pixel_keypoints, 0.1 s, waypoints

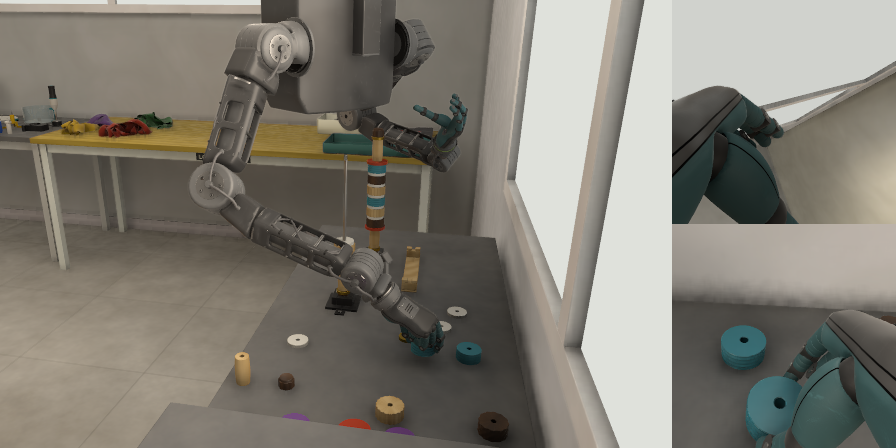R 188 254 1209, 22 76 61, 82 20 -54, 31, tips 15 14 124, 15 75 125, 7 44 65, -10 41 57. L 252 -302 1428, -67 -46 -58, -67 4 74, 96, tips 15 12 123, 21 -106 124, 4 -106 125, -13 -107 122. Base. Camera 695, 1 -94 -34

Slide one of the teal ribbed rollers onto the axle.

R581585498576640496592645507t501513498i501487498m500501498r500500500 L624360500580327500617314500 B500500500
